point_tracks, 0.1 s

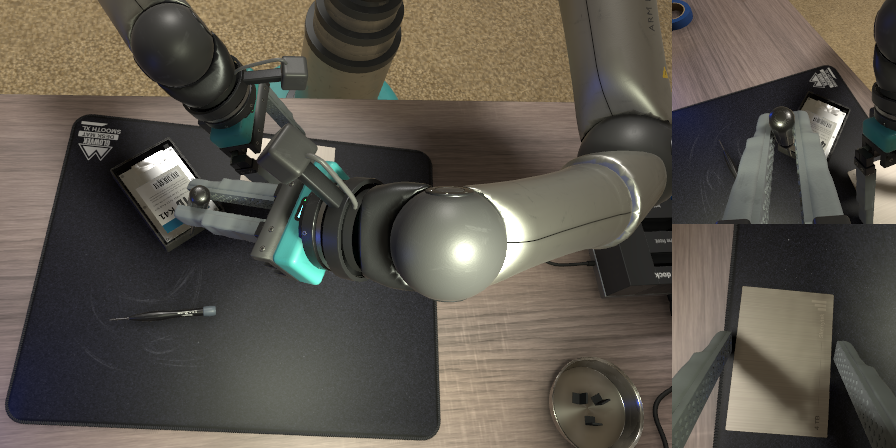R -54 -72 689, 39 37 84, -6 92 -38, 80. L -116 -18 476, -81 -13 58, 36 -88 31, 14. Camera 632, 16 -37 -92
0: (238.1, 110.7, 0.588)
1: (294.7, 128.2, 0.708)
2: (287.0, 201.0, 0.671)
10: (308.1, 219.9, 0.407)
11: (205.5, 184.4, 0.481)
12: (187.9, 219.5, 0.471)

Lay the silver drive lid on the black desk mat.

0: (238.0, 105.5, 0.579)
1: (295.5, 124.0, 0.699)
2: (287.7, 197.6, 0.662)
10: (308.3, 220.0, 0.407)
11: (202.1, 191.6, 0.479)
12: (191.7, 212.3, 0.473)
